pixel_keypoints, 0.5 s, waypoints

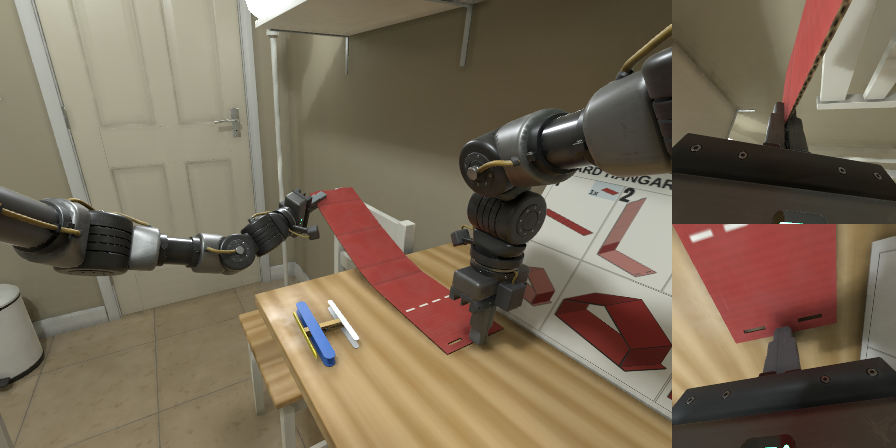R 227 176 531, -1 92 38, 88 -17 44, 0. L -40 -68 877, 59 -45 67, -19 72 66, 2. Camera 374, 1 -93 -37

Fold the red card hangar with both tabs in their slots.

R654575509635675505645668509 L459451414494416400496411401
